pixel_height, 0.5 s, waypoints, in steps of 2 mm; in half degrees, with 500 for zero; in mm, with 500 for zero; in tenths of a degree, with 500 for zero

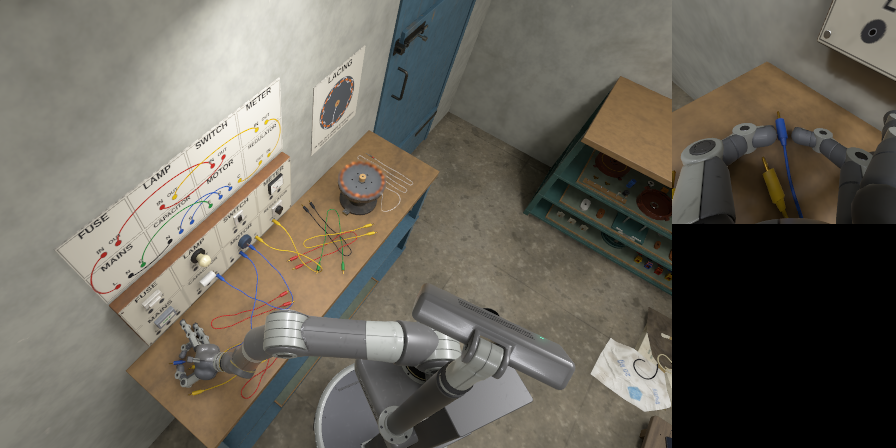R -415 1549 398, -84 52 13, 6 -15 99, 18, tips 0 -21 158, 30 125 157, 0 20 160, -30 125 157. Base. Camera 2381, 6 85 53, 100 -7 0

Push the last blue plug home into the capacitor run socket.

R179361415501500500485t500507500i500500500m500491500r500499501 B500500500
